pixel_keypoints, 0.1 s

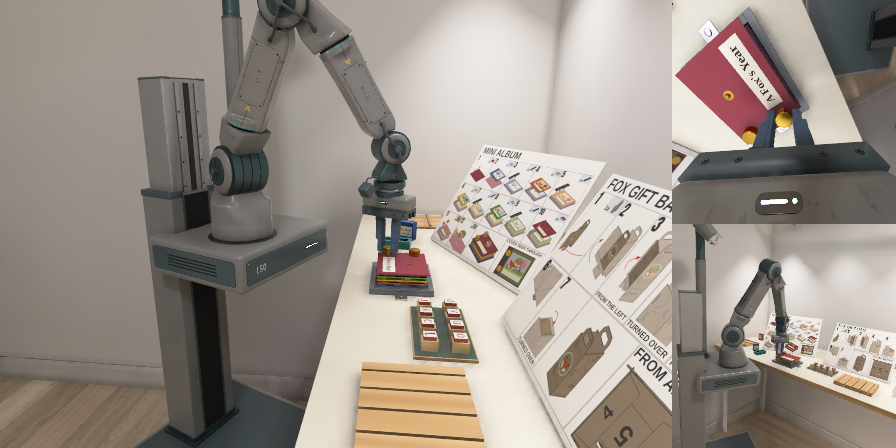R 118 51 1008, 0 97 26, -82 -15 55, 23. Base. Camera 370, 0 -97 -26

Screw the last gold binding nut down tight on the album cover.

R552456500555537498546531501 B500500500
